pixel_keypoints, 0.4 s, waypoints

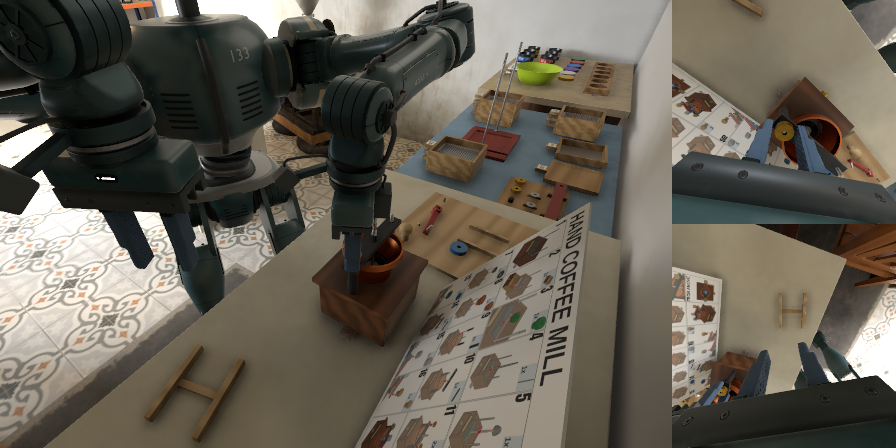R -178 33 350, 1 79 62, -100 -5 8, 40. L 25 42 486, 1 78 63, 11 -63 77, 31. Base. Camera 512, -2 -79 -62

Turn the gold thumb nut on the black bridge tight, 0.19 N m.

R282387500 L518435500514535474520548526
